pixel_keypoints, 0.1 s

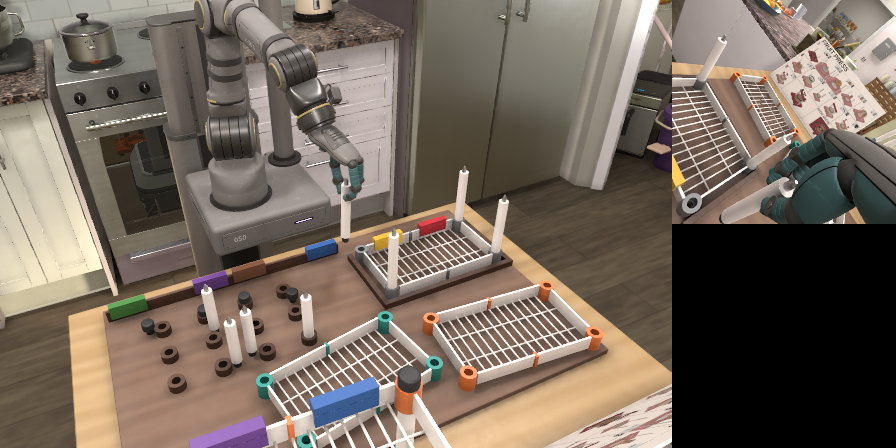R 17 -55 916, 3 82 58, 65 42 -63, 9, tips 13 27 104, 20 49 106, 5 48 105. Base. Camera 663, -3 -82 -57

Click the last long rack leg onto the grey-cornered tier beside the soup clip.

R522363539519453533527460540t502515495i499492497m500493496 B500500500
